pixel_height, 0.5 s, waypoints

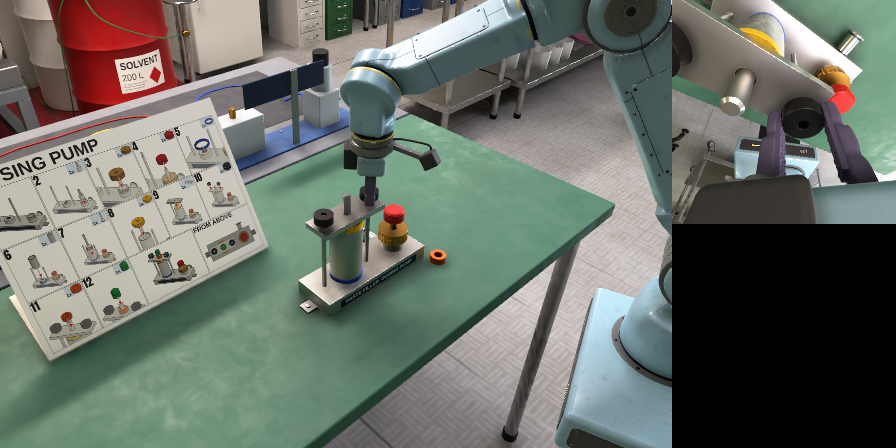R 58 513 771, 0 100 0, 7 0 100, 30. Base. Camera 693, 0 59 80, 100 0 0

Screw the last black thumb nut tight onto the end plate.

R360192179500627500492 B500500500
